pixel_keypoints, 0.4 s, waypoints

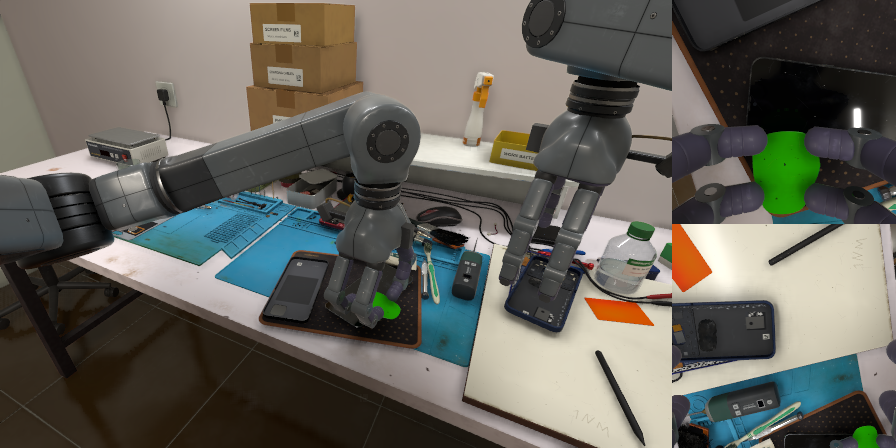R 279 32 483, -1 87 50, -63 38 -67, 151, tips 22 -88 176, 22 88 176, -22 87 176, -22 -88 176. L 55 124 560, 1 87 49, 57 -40 71, 24, tips 22 22 155, 22 -21 155, -22 -23 156, -22 24 156. Camera 422, 1 -87 -50

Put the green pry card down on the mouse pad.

R739406500722499497690580503t500500500i500499500m500500500r500501500 L567531462563624459553639479t500499498i500503499m500506497r500493498
